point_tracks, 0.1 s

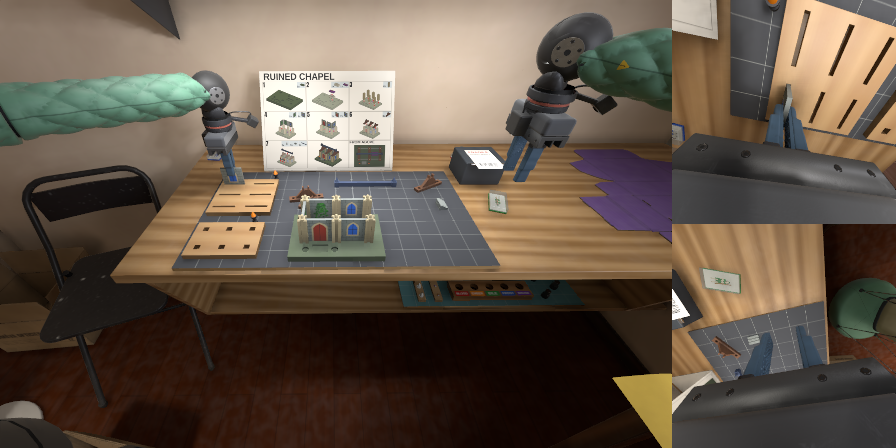R 360 -108 557, 1 76 65, 1 65 -76, 34. L -297 -151 786, 0 76 65, 1 65 -76, 5. Camera 462, 0 -76 -65
0: (543.3, 107.4, 0.479)
1: (508.0, 162.5, 0.577)
2: (521.5, 176.1, 0.536)
10: (218.8, 127.8, 0.709)
11: (229.1, 171.7, 0.777)
12: (231.5, 167.4, 0.796)

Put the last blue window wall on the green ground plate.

0: (543.4, 107.5, 0.478)
1: (508.1, 162.5, 0.577)
2: (521.6, 176.1, 0.536)
10: (218.5, 116.3, 0.684)
11: (229.5, 162.2, 0.754)
12: (231.2, 158.8, 0.770)
